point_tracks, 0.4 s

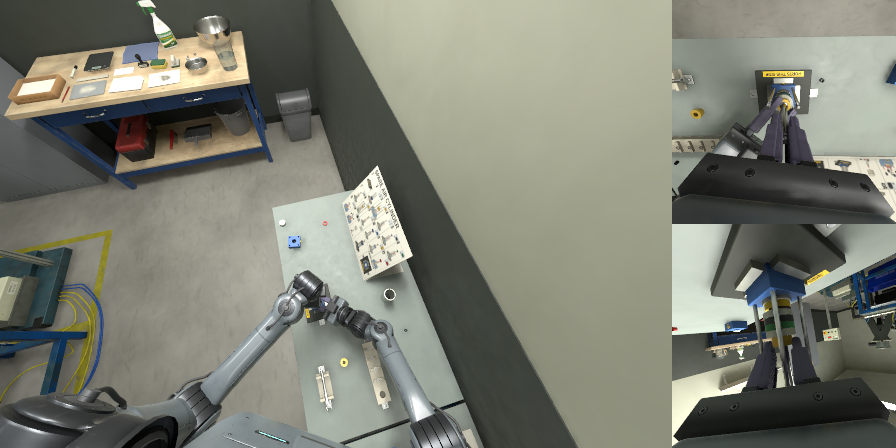R -76 299 884, -78 -22 58, -50 78 -38, 24. L -79 265 818, -1 44 90, -6 -90 43, 11. Base. Head 15 64. Camera 1032, 0 -44 -90
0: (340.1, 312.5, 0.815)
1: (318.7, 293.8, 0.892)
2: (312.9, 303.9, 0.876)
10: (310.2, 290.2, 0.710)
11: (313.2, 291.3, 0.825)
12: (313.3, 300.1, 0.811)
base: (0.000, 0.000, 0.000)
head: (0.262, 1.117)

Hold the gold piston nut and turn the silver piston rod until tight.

0: (339.9, 312.5, 0.814)
1: (317.8, 294.9, 0.890)
2: (313.3, 302.7, 0.877)
10: (310.3, 289.9, 0.711)
11: (311.4, 293.8, 0.821)
12: (315.6, 297.3, 0.816)
head: (0.264, 1.117)
